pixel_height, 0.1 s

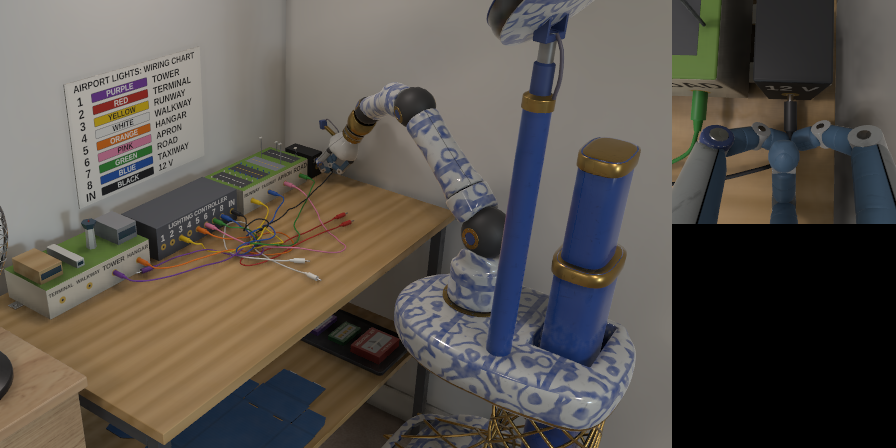R 8 936 2107, -43 87 26, 83 26 49, 9, tips 0 -3 130, 9 11 131, 18 -10 95. Base. Camera 960, 2 46 89, 100 -4 0

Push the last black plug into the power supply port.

R325172025500500500491t500502499i498494499m499500500 B500500500
